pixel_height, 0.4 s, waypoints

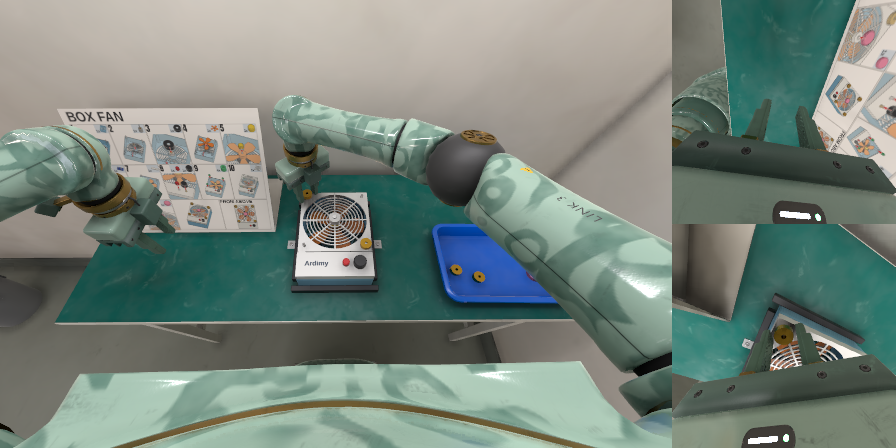R -73 474 386, -1 100 0, 77 1 64, 33. L -348 423 229, 0 100 0, 4 0 100, 36. Base. Camera 564, 0 85 53, 100 0 0

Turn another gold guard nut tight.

R306192090501395499501 L162238141499501500500 B500500500
